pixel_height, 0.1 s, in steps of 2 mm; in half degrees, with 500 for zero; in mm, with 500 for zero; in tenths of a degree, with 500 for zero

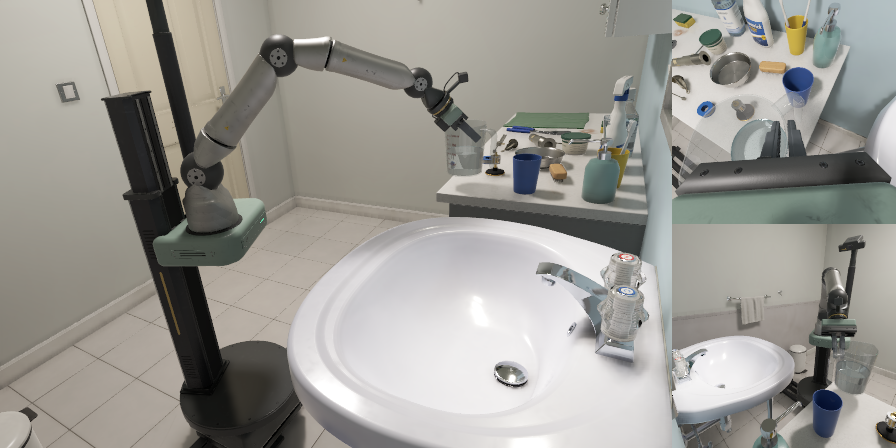R 359 295 1182, 70 71 5, 1 6 -100, 10. Base. Camera 1319, -4 40 91, 100 10 0

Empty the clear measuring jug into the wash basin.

R474133515501500500490 B500500500
